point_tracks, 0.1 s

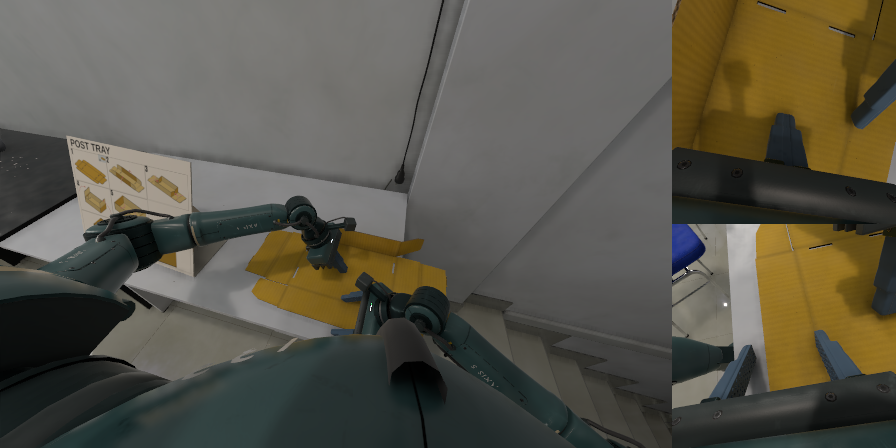R 15 210 517, -66 32 68, 29 -73 62, 70. L 17 118 605, 46 69 57, -23 71 -67, 0. Base. Camera 536, 0 -69 -72
0: (383.4, 311.5, 0.435)
1: (335.8, 334.2, 0.489)
2: (346.4, 295.8, 0.545)
10: (319.4, 238.0, 0.537)
11: (340.6, 270.0, 0.598)
12: (342.1, 263.8, 0.611)
base: (0.000, 0.000, 0.000)

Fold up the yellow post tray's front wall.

0: (383.3, 311.5, 0.439)
1: (336.0, 334.2, 0.493)
2: (346.6, 296.1, 0.549)
10: (319.3, 242.1, 0.546)
11: (339.4, 273.6, 0.607)
12: (341.0, 267.5, 0.621)
